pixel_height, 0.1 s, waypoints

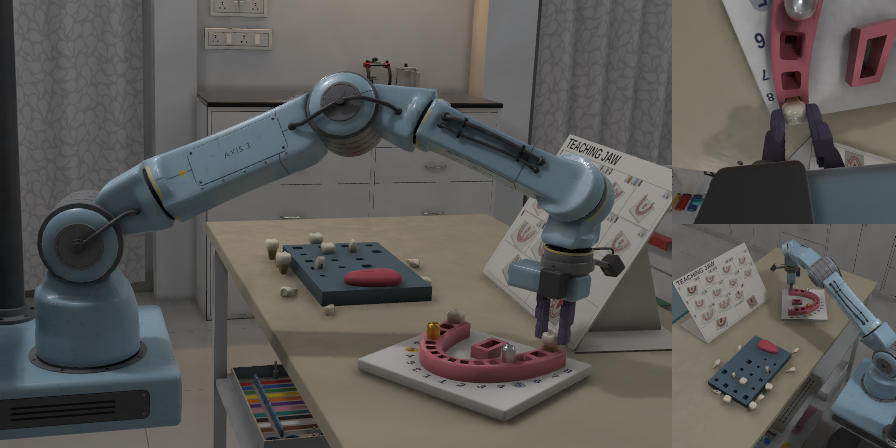R 316 428 1229, -1 100 -1, -73 0 68, 23. Base. Camera 494, 1 23 97, 100 -3 0

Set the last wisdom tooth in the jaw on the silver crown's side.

R559337061501501499496 B500500500
